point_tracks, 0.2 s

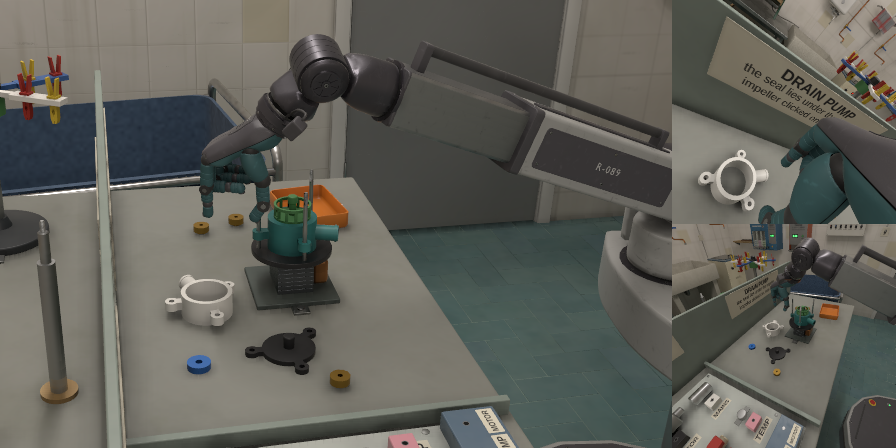R -142 -18 1263, -5 91 42, -99 -10 10, 28, tips 15 14 122, 15 78 123, 7 36 86, -9 31 78, -19 32 70. Base. Camera 667, 4 -91 -42
0: (229.2, 124.5, 1.213)
1: (246.7, 211.1, 1.261)
2: (211.7, 207.7, 1.265)
3: (0.015, 0.014, 0.122)
4: (0.015, 0.078, 0.123)
5: (0.007, 0.036, 0.086)
6: (-0.009, 0.031, 0.078)
7: (-0.019, 0.032, 0.070)
base: (0.000, 0.000, 0.000)

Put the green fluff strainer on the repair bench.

0: (256.4, 96.1, 1.221)
1: (271.2, 182.1, 1.272)
2: (241.6, 180.8, 1.272)
3: (0.015, 0.019, 0.122)
4: (0.015, 0.070, 0.123)
7: (-0.018, 0.032, 0.070)
